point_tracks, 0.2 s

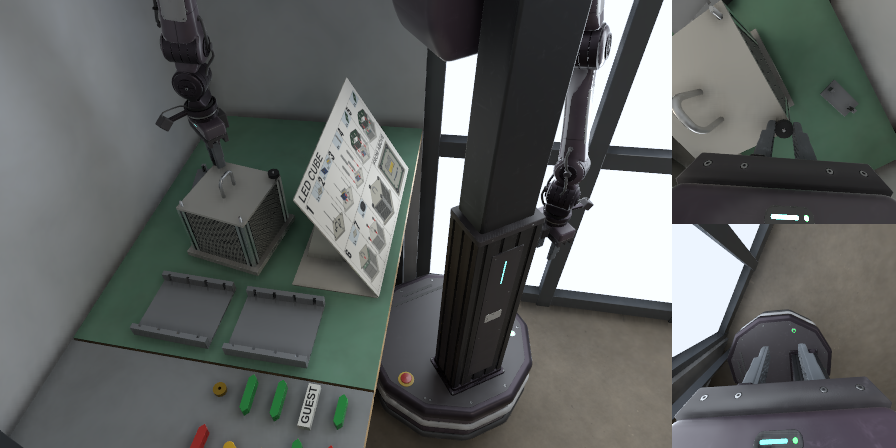R 582 70 1443, 9 69 72, 38 64 -67, 40. L -275 -151 1203, 8 69 72, -56 -57 61, 24. Base. Camera 1724, -8 -69 -72
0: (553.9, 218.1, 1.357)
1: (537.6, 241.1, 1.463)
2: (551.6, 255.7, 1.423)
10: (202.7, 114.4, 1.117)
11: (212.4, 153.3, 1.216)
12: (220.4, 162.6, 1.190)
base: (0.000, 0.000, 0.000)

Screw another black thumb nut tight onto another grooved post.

0: (553.9, 218.3, 1.356)
1: (537.5, 241.2, 1.462)
2: (551.5, 255.9, 1.422)
10: (202.7, 114.3, 1.117)
11: (215.3, 155.4, 1.210)
12: (217.6, 160.3, 1.196)
